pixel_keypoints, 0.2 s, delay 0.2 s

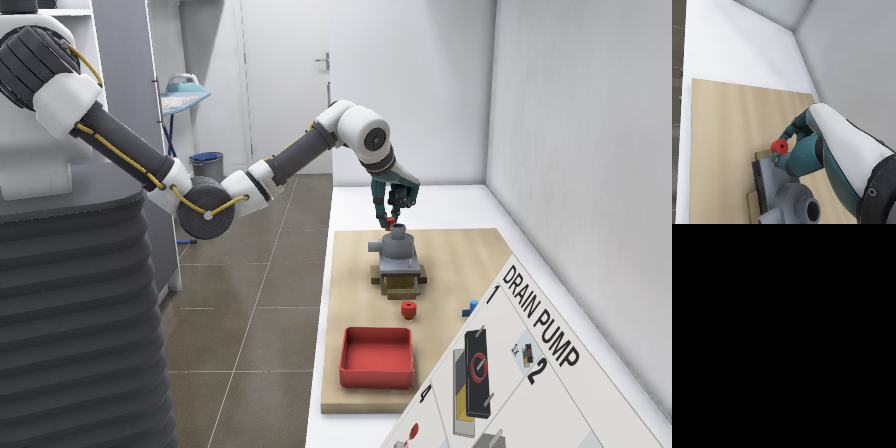R 107 -10 1198, 1 94 34, 64 -27 72, 9, tips 15 30 124, 15 63 126, 7 45 63, -10 43 56, -22 41 51. Base. Camera 1390, -3 -94 -33

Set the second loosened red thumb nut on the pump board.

R541436557536518558542514552t501515496i503483494m500500500r500500500l500500500 B500500500
